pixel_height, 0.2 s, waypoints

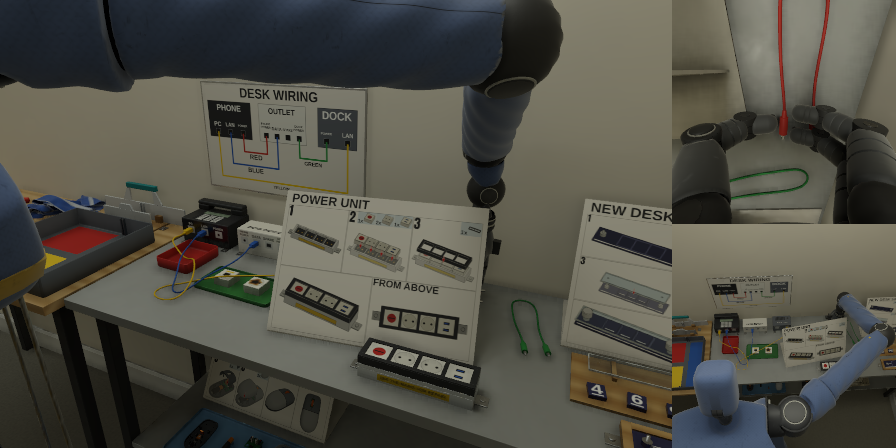R 303 576 966, -2 100 7, 41 -6 91, 15, tips 0 -19 159, 15 18 160, -15 18 160. Base. Camera 593, 0 38 92, 100 0 0

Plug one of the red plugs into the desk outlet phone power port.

R466298008502500501499t500500500i500500500m500501500 B500500500
